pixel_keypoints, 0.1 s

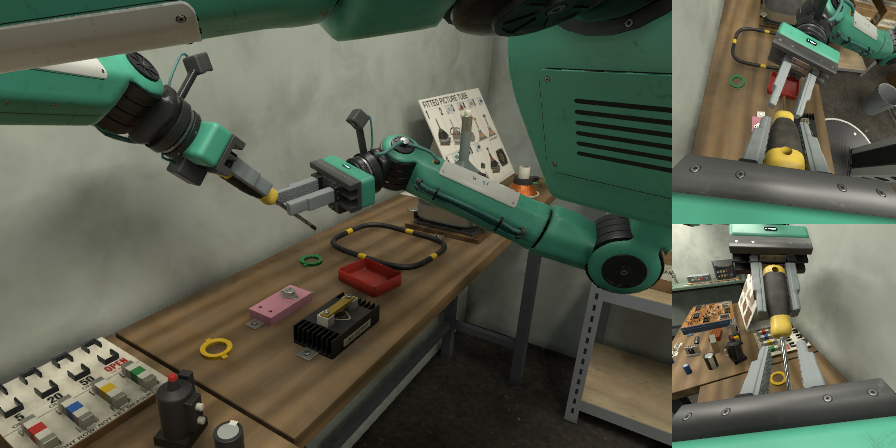R -70 -33 717, -82 33 -46, -57 -40 72, 30. L -113 -55 671, 58 43 69, 69 18 -70, 31. Camera 414, 0 -94 -35

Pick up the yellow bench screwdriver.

R524422506 L348367500421440516413438484
